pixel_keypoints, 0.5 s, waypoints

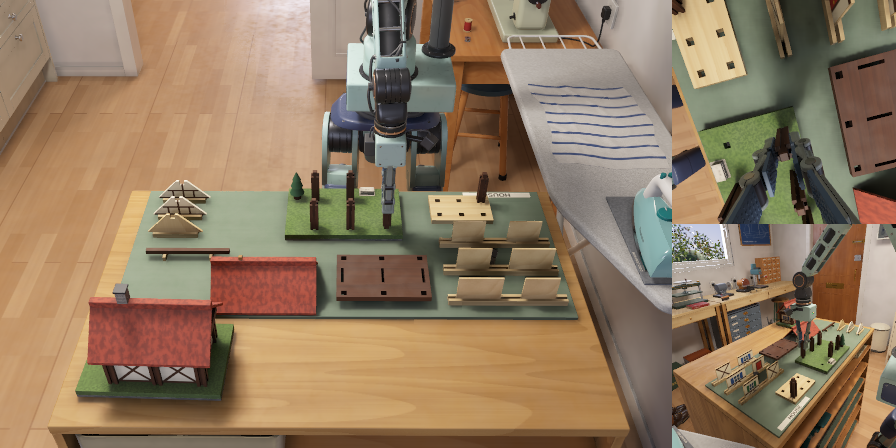R 112 -50 1524, 2 76 65, 0 65 -76, 17. Base. Camera 1069, 0 -75 -66

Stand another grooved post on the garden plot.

R553403506550464503551477507 B500500500
